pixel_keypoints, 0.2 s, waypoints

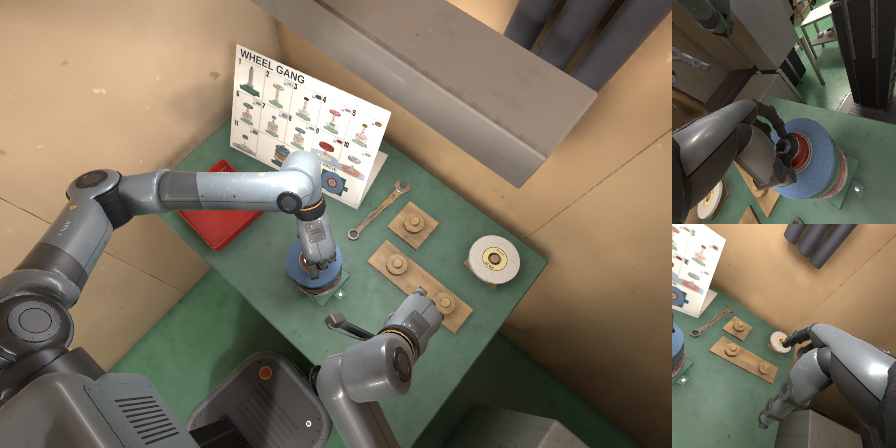R 123 171 749, 2 33 94, 72 -66 21, 71, tips 17 -13 122, 29 105 124, 6 44 75, -13 40 66. L -47 71 921, 2 33 94, -30 -90 32, 13, tips 17 -26 107, 26 -67 109, 6 -44 75, -13 -40 66. Base. Camera 1076, -2 -34 -94

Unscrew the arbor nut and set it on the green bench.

R578627500551666501584616499t500500500i500500500m500500500r500500500 L475523497479538497478556498t500496500i499505500m500500500r500500500 B500500500
